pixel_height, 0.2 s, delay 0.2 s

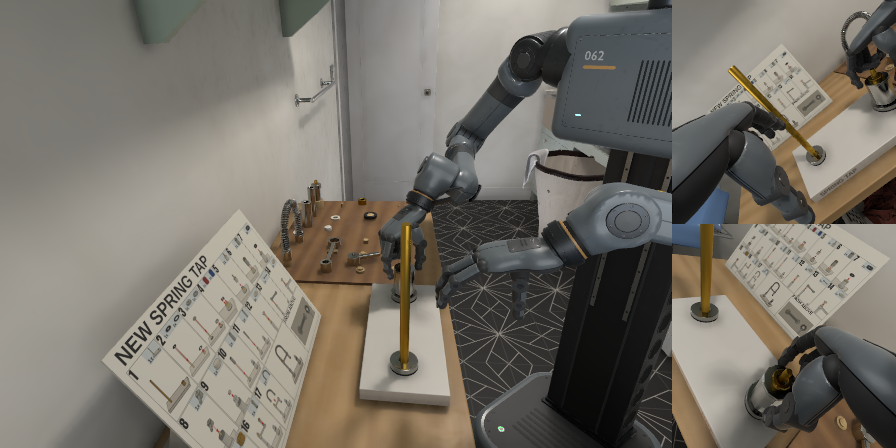R 120 470 757, 6 98 -17, -95 0 -33, 36, tips 17 10 123, 27 82 125, 6 44 75, -13 40 67. L 202 385 513, -26 96 6, 94 26 -22, 96, tips 17 13 122, 29 -106 123, 6 -107 125, -18 -107 121. Base. Camera 570, -3 42 91, 100 6 0

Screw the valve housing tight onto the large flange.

R401267103500412499499t500500500i500500500m500500500r500500500 L479300185 B500500500
